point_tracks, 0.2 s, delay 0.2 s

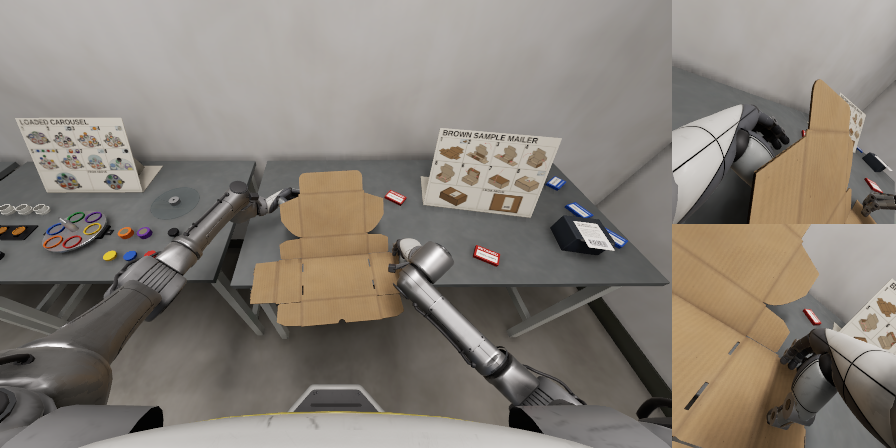R 209 132 787, 0 63 78, 0 -78 63, 71, tips 11 7 134, 25 95 136, 6 95 135, -11 95 131. L -99 -61 850, 92 38 13, -22 75 -62, 53, tips 13 -17 134, 25 -85 135, 6 -86 135, -11 -87 131. Base. Head 0 50. Camera 722, 0 -64 -77
0: (406.8, 242.4, 0.694)
1: (400.6, 275.7, 0.758)
2: (396.1, 251.3, 0.816)
3: (0.011, 0.007, 0.134)
4: (0.025, 0.095, 0.136)
5: (0.006, 0.095, 0.135)
6: (-0.011, 0.095, 0.131)
10: (275.4, 192.5, 0.835)
11: (304.2, 213.2, 0.828)
12: (310.2, 198.9, 0.873)
13: (0.013, -0.017, 0.134)
14: (0.025, -0.085, 0.135)
15: (0.006, -0.086, 0.135)
16: (-0.011, -0.087, 0.131)
base: (0.000, 0.000, 0.000)
head: (0.000, 0.872)

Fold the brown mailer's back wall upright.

0: (414.4, 245.6, 0.716)
1: (407.8, 277.7, 0.781)
2: (402.9, 253.7, 0.838)
3: (0.012, 0.007, 0.134)
5: (0.006, 0.094, 0.135)
10: (275.5, 192.6, 0.835)
11: (304.3, 213.3, 0.828)
12: (310.3, 198.9, 0.873)
15: (0.006, -0.085, 0.135)
